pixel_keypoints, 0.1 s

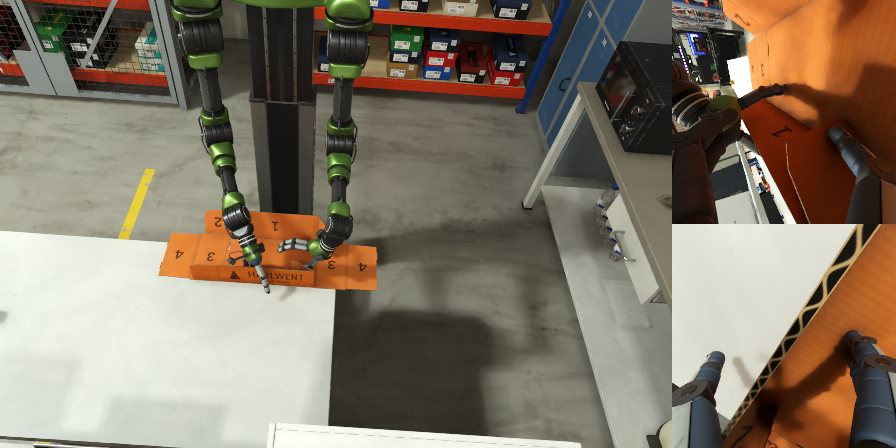R -274 187 1790, 8 78 62, -53 -49 69, 126, tips 0 -75 145, 12 73 147, -12 74 146. L -158 119 1779, -89 28 36, 45 66 61, 100, tips 0 60 146, 12 -58 146, -12 -58 147. Base. Camera 2354, 5 -63 -77

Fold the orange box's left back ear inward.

R415541507432596505414563506i500499501m500498501 L477548488455575487439546490t500498500i500500500m500500500 B500500500
